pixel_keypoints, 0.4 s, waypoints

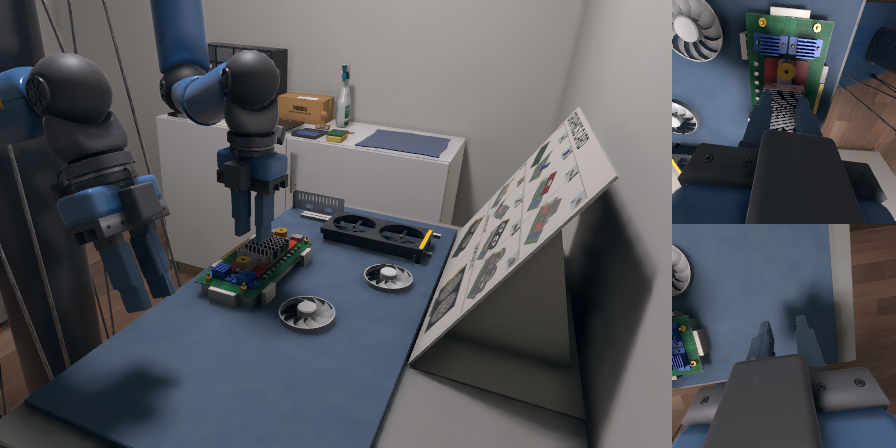R -205 76 513, 29 94 16, -34 26 -90, 28. L -128 8 722, -6 91 40, -88 -24 41, 29. Base. Camera 1253, 6 -91 -41

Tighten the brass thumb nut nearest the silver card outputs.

R326427613359559621351577624 L449365615436466595458468622 B500500500
